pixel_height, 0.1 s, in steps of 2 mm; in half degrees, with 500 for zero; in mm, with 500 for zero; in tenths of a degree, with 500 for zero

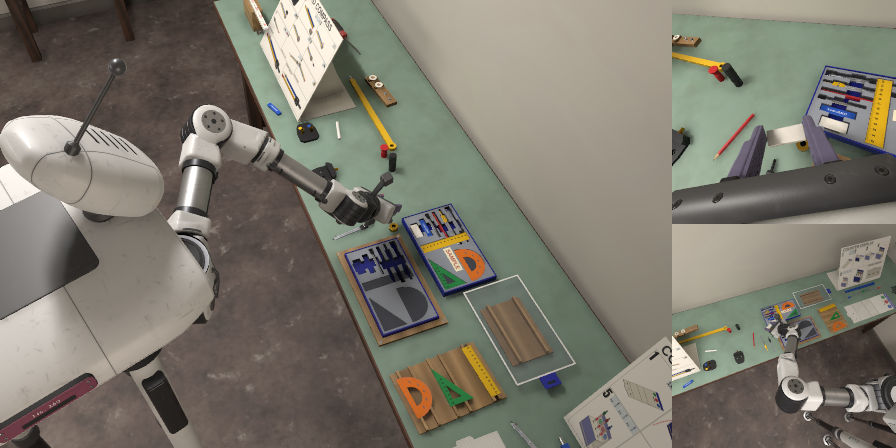R 116 1308 1120, 45 65 61, 80 0 -60, 45. Base. Camera 2186, -1 78 63, 100 1 0

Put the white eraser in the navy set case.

R380215439500519499496 B500500500
